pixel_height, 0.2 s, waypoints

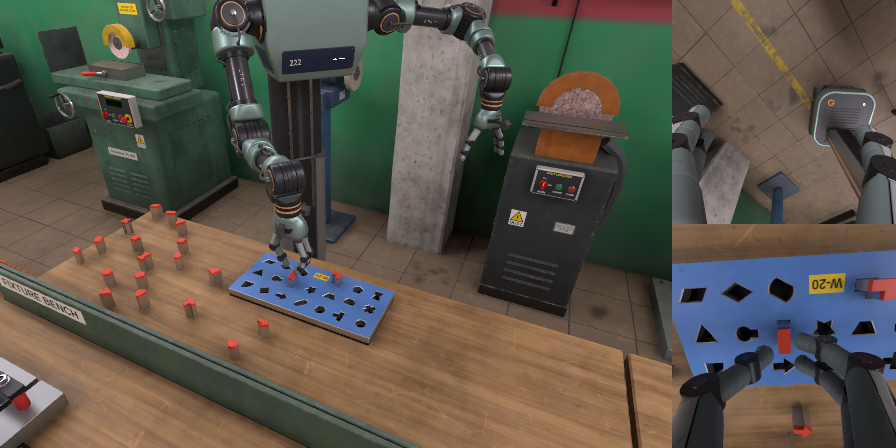R -106 642 840, 0 100 0, 90 0 -44, 18, tips 0 -18 145, 12 17 147, -12 17 147. L 473 540 1297, 0 100 0, -91 0 -41, 126, tips 0 75 145, 12 -74 147, -12 -74 147. Base. Camera 730, 0 53 85, 100 0 0

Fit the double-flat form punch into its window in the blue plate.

R291263087500500500501t500500500i500500500m500500500 L481152190 B500500500
